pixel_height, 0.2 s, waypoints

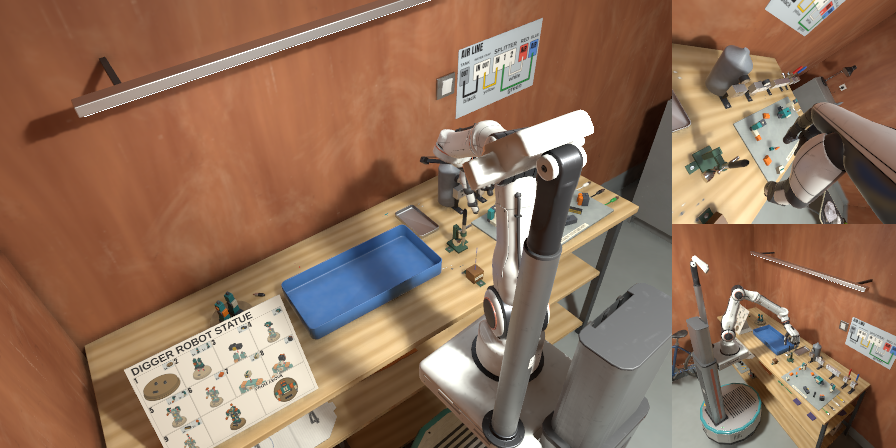R 351 1022 1234, 21 96 -19, 62 2 78, 53, tips 21 15 176, 22 118 178, 9 62 105, -14 57 94, -30 55 85. Base. Camera 1251, -8 65 75, 99 12 0

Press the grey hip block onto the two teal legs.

R502196215499516495501t501499500i500500500m500500500r500500500l500500500
